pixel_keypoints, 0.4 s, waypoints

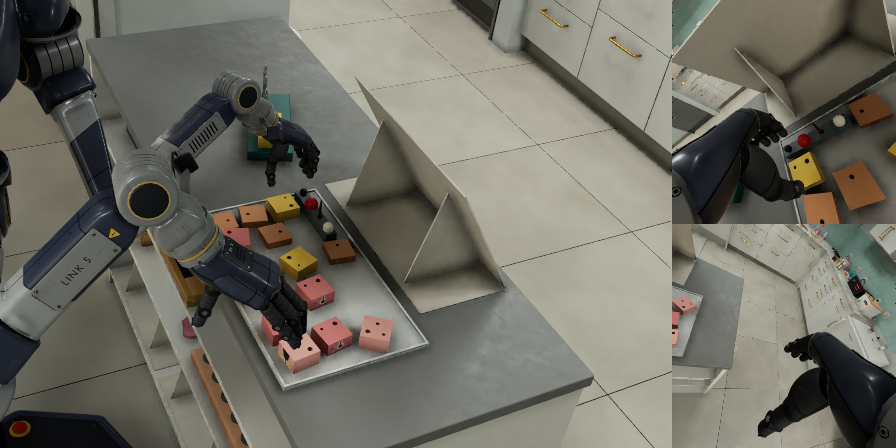R -109 120 1097, -10 77 63, 100 8 6, 96, tips 15 -12 123, 21 106 124, 4 106 125, -13 107 122, -28 104 102. L -90 -96 1769, -9 78 63, -87 25 -43, 66, tips 15 -6 125, 21 -87 125, 4 -87 125, -13 -88 122, -27 -90 109. Base. Camera 1151, 9 -77 -63

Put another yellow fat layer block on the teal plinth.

R415534500 L470447440450537439481511446t500500500i500501500m500501500r500501500l500500500 B500500500
